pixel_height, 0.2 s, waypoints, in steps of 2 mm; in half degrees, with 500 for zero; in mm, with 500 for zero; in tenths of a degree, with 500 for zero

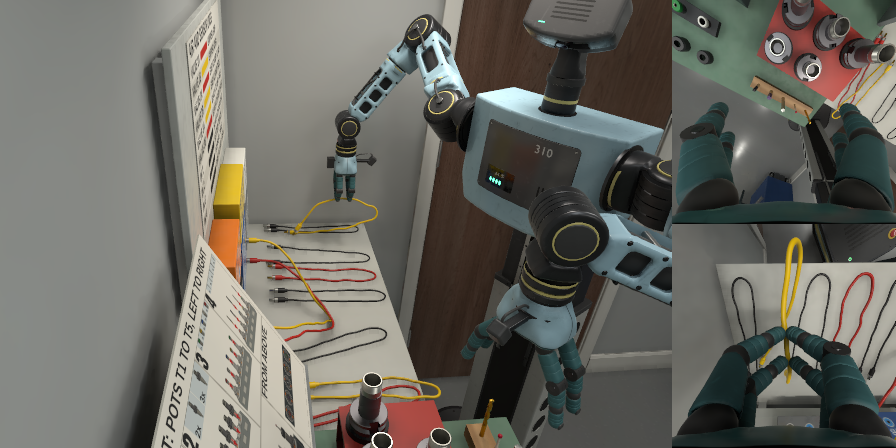R 57 670 1355, 0 100 0, 13 0 -99, 0, tips 19 -6 132, 19 9 133, -19 13 130, -19 -3 131. L 257 471 460, 0 100 0, -60 0 80, 112, tips 19 66 131, 19 -66 131, -19 -66 131, -19 66 131. Base. Camera 1646, 3 49 87, 100 -5 0

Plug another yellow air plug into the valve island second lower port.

R342194488t500516492i500476487m500484493r500518489 L517375587 B500500500
